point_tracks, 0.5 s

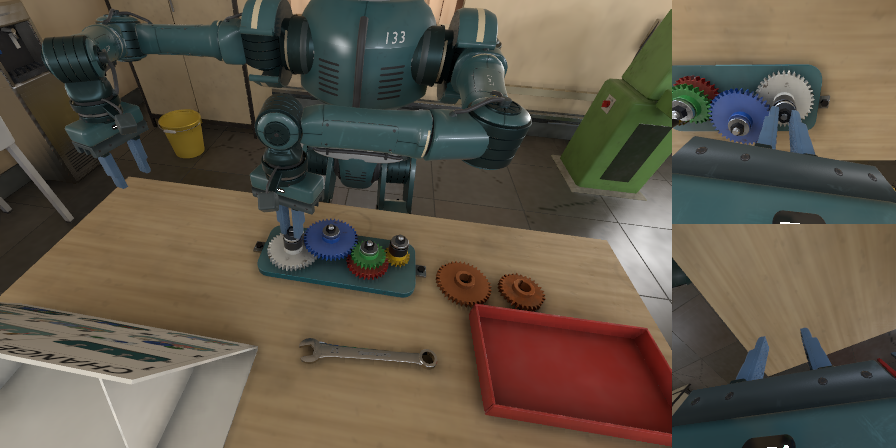R -398 -98 635, -3 71 70, -40 63 -66, 46. L -81 8 597, -2 72 70, -92 -29 27, 16. Base. Camera 502, 3 -72 -69
0: (102.0, 114.4, 0.551)
1: (144.4, 164.1, 0.657)
2: (116.8, 182.0, 0.613)
10: (285.3, 173.5, 0.513)
11: (282.3, 224.5, 0.602)
12: (299.6, 230.2, 0.592)
base: (0.000, 0.000, 0.000)

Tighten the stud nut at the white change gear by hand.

0: (102.0, 114.2, 0.551)
1: (144.4, 163.9, 0.657)
2: (116.8, 181.9, 0.613)
10: (285.5, 173.6, 0.513)
11: (291.4, 221.6, 0.608)
12: (290.4, 233.3, 0.586)
